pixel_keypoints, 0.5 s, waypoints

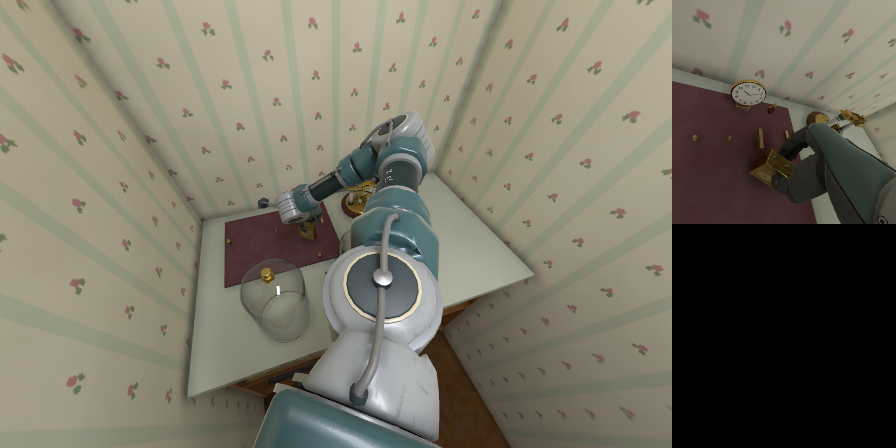R -106 7 820, 0 66 75, 28 -72 64, 18, tips 15 30 124, 23 63 125, 6 63 125, -10 42 56, -22 42 51. Base. Head -73 49. Camera 698, 0 -66 -75

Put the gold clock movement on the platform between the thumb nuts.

R481429464482473473484467463t503527490i499488496m499486494r500500500l500500500 B500500500
